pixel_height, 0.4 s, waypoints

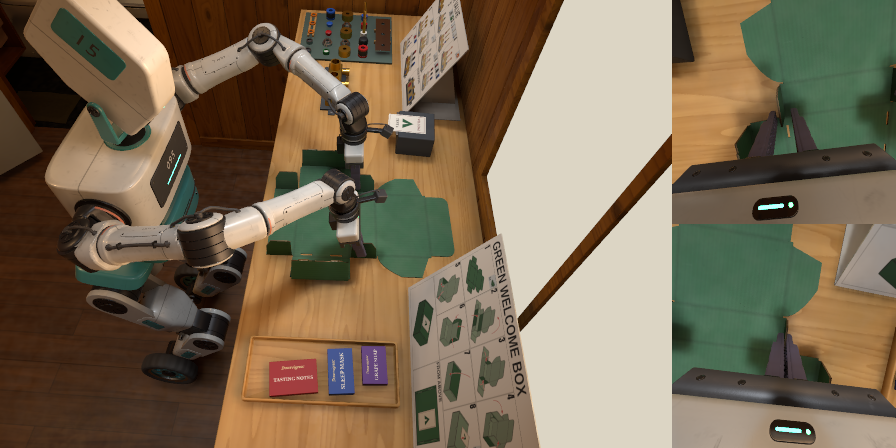R 88 993 629, 26 97 -1, -3 0 -100, 2. L 81 978 853, 9 100 0, -3 0 -100, 26. Base. Camera 1029, 2 81 58, 100 -2 0

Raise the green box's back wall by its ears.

R358250037499500487498
